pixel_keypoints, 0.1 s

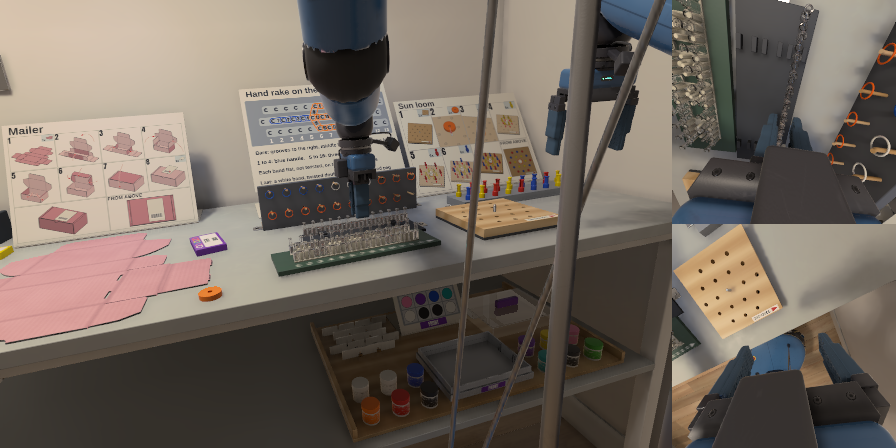R 425 -136 643, 9 91 42, 100 -7 -5, 94. L 52 -28 808, 8 95 29, -26 -26 93, 20. Base. Camera 250, -8 -96 -28

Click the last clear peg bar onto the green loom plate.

R760268500 L519395500521477495525481505 B500500500
